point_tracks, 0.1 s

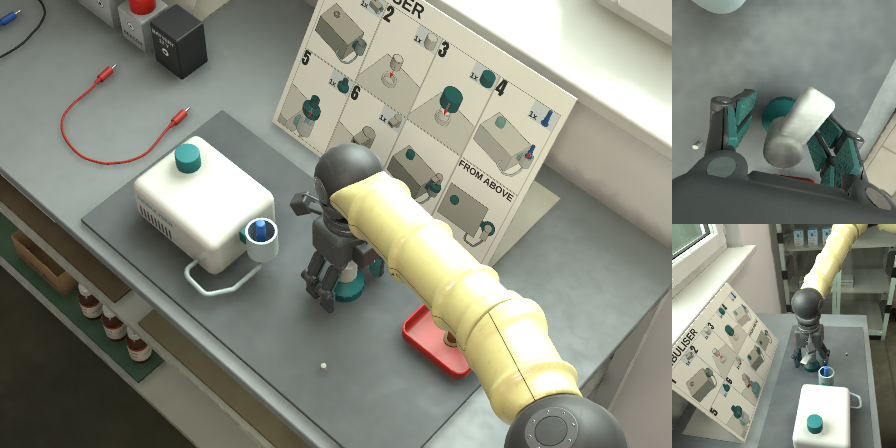R 13 75 1569, -1 57 82, 76 -53 38, 78. Camera 1366, 1 -57 -82
0: (346.2, 228.3, 1.471)
1: (317.7, 296.2, 1.551)
2: (370.3, 258.0, 1.588)

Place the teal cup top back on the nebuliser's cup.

0: (346.4, 228.4, 1.471)
1: (328.8, 288.3, 1.558)
2: (359.9, 265.8, 1.580)
